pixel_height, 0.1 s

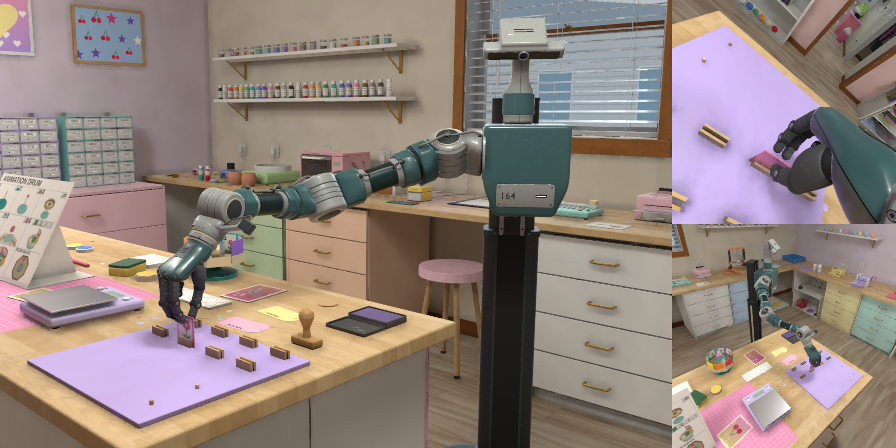R -288 388 1283, 0 100 0, -67 0 -74, 12, tips 15 33 124, 23 61 125, 7 59 125, -10 40 66, -21 39 59. Base. Camera 459, 0 16 99, 100 0 0

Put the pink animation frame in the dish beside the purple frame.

R185316066500500500492t500505500i500496500m500495500r500500500l500500500 B500500500
